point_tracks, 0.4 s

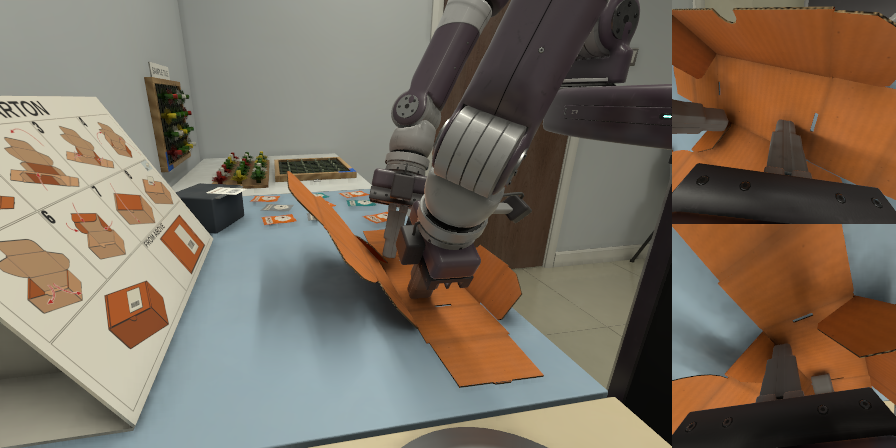R 86 42 566, -20 98 -4, 97 19 -15, 0. L 114 86 478, -5 67 74, 12 74 -66, 0. Base. Camera 258, -2 -94 -34
0: (403.1, 176.0, 0.571)
1: (382.6, 248.1, 0.567)
2: (395.1, 250.6, 0.564)
10: (444.4, 228.3, 0.389)
11: (421.5, 293.6, 0.471)
12: (417.4, 280.8, 0.484)
base: (0.000, 0.000, 0.000)

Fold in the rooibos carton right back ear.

0: (407.1, 174.6, 0.569)
1: (388.6, 247.6, 0.567)
2: (401.2, 249.7, 0.565)
10: (444.3, 235.2, 0.393)
11: (421.9, 299.3, 0.475)
12: (417.8, 286.5, 0.488)
